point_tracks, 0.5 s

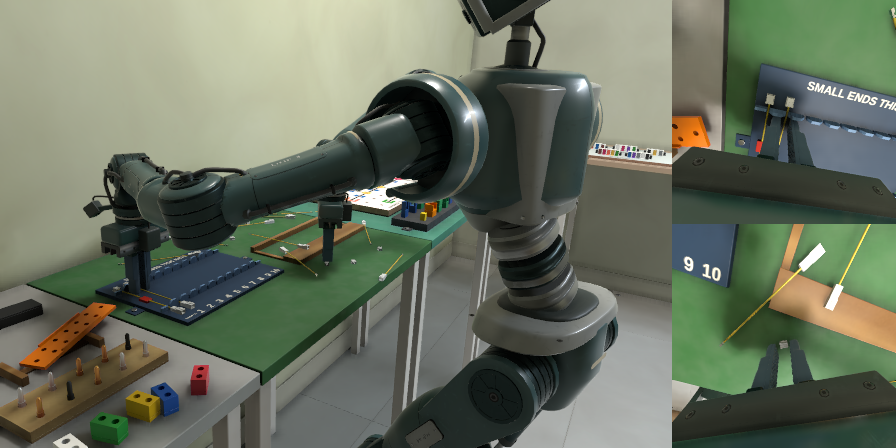R -18 62 1187, -5 95 30, -5 -30 95, 18. L -356 110 1016, -4 95 30, 49 -24 84, 12. Base. Camera 446, 4 -95 -30
0: (329.3, 197.6, 1.152)
1: (326.8, 255.6, 1.169)
2: (326.2, 249.4, 1.205)
10: (133.9, 220.2, 0.980)
11: (145.2, 280.7, 1.029)
12: (131.5, 286.5, 1.003)
base: (0.000, 0.000, 0.000)

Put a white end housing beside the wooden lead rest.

0: (343.6, 196.8, 1.175)
1: (332.7, 253.8, 1.174)
2: (322.7, 248.6, 1.203)
10: (133.9, 220.5, 0.981)
11: (145.4, 280.8, 1.030)
12: (131.3, 286.8, 1.003)
